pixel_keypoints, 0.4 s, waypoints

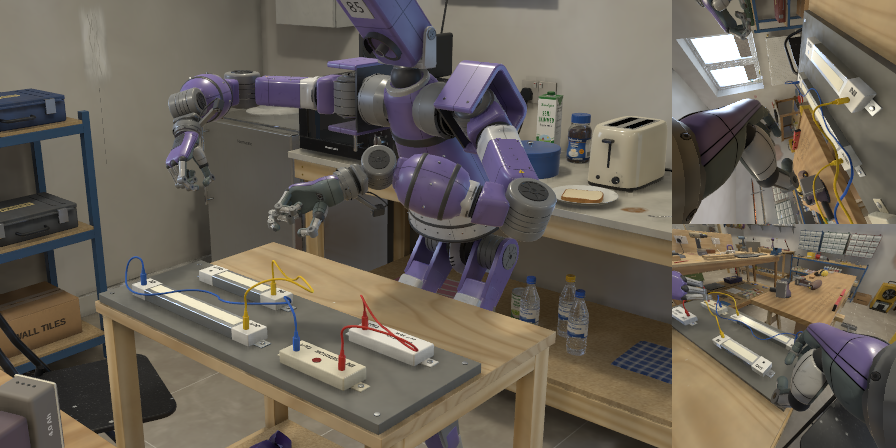R -294 -74 1894, 43 90 6, -46 28 -84, 12, tips 18 28 106, 17 66 108, 6 43 74, -10 40 66. L -93 18 1598, -45 68 -57, 86 17 -48, 25, tips 17 -19 107, 16 -75 108, 6 -44 74, -10 -40 66. Base. Camera 689, -1 -95 -31

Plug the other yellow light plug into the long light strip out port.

R343375500372446501361452499t500500500i500501500m500500500r500500500 L487431513469497512447491514t500501500i500500500m500500500r500500500 B500500500
